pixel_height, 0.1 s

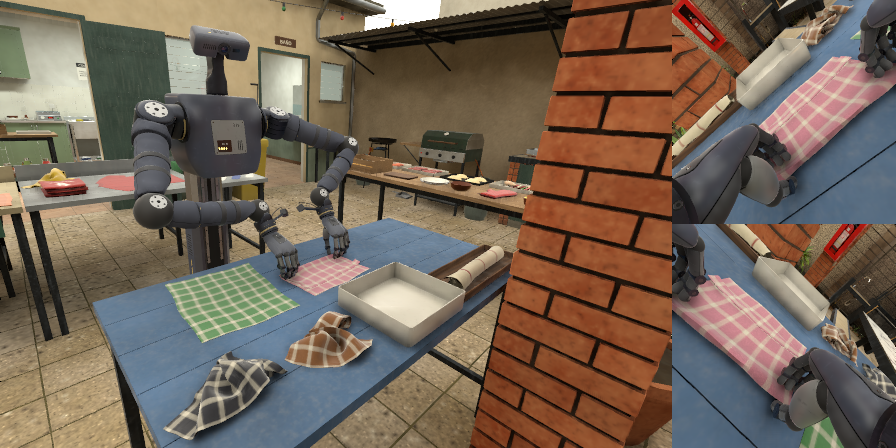R -138 514 1002, 4 100 -2, 81 -4 -58, 23, tips 14 28 124, 21 67 125, 4 66 125, -13 67 122, -28 69 110. L 9 512 1165, 1 100 -2, -64 3 77, 24, tips 15 -28 124, 21 -67 126, 4 -66 125, -13 -67 121, -27 -69 109. Base. Camera 529, 1 32 95, 100 -4 0

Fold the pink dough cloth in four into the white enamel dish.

R286272012500500501501t501500501i500500500m500501500r500500500l500500500 L332253016500500500499t500500500m500500500r500500500l500499500 B500500500
